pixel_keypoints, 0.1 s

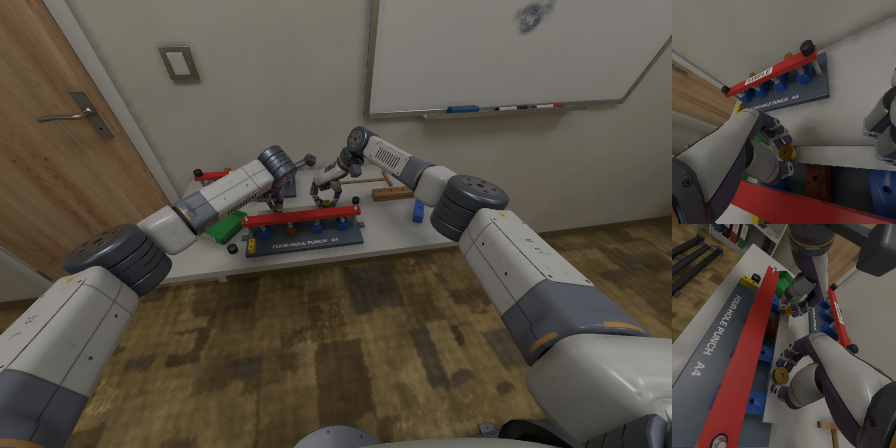R -30 -70 743, 0 73 69, -100 -6 6, 24, tips 16 26 124, 23 66 125, 6 65 124, -9 42 56, -22 42 51. L -187 -54 725, 0 72 69, 63 54 -56, 23, tips 12 -26 124, 24 -65 125, 6 -64 125, -10 -42 56, -22 -42 51. Base. Head -9 44. Camera 517, 0 -72 -69

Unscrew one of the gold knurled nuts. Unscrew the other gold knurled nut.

R489416498498466499482465499t500495500i500505500m500507500r500500504l500498503 L432423499444479495436466503t502505500i500494500m500492500r500502503l501502503 B500500500
